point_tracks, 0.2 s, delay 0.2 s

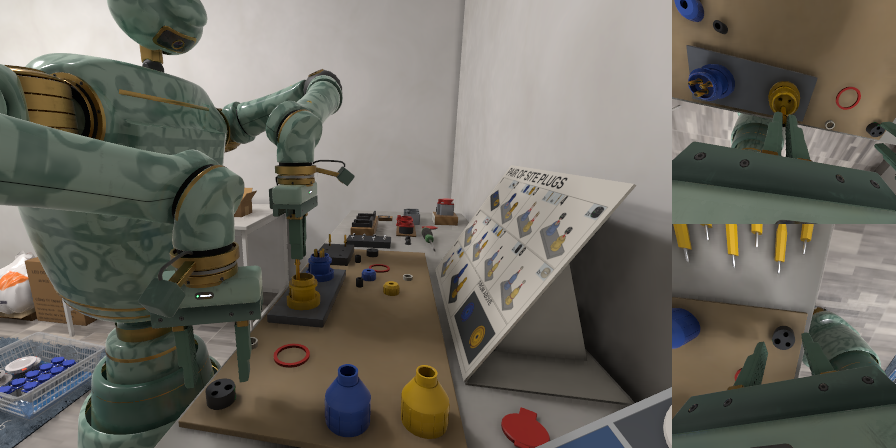R -139 173 391, 1 98 22, -99 4 -15, 49. L -67 48 594, 1 97 22, -19 22 -96, 7. Camera 303, -1 -98 -22
0: (207.2, 274.0, 0.365)
1: (246.9, 366.8, 0.396)
2: (186.3, 373.2, 0.386)
10: (295.4, 182.8, 0.568)
11: (295.3, 252.3, 0.582)
12: (299.8, 247.8, 0.607)

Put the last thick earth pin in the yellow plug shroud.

0: (207.2, 273.8, 0.365)
1: (246.9, 366.6, 0.396)
2: (186.3, 373.0, 0.386)
10: (296.1, 197.6, 0.574)
11: (296.6, 265.3, 0.591)
12: (299.8, 261.6, 0.610)
